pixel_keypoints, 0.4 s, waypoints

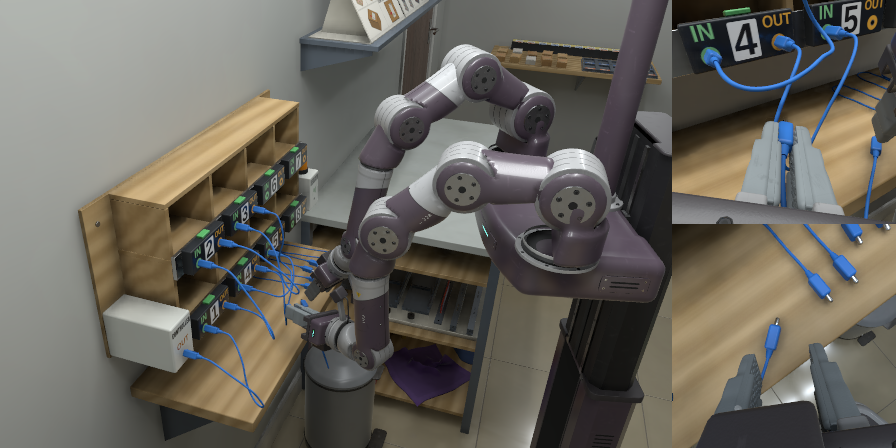R -41 157 1443, -41 51 76, 72 -34 61, 42. L -90 191 1318, -72 -23 65, 68 -4 73, 12. Base. Camera 902, 3 -87 -48

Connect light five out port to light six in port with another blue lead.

R501567496472606500492593497 L497658500461627497455630504 B500500500
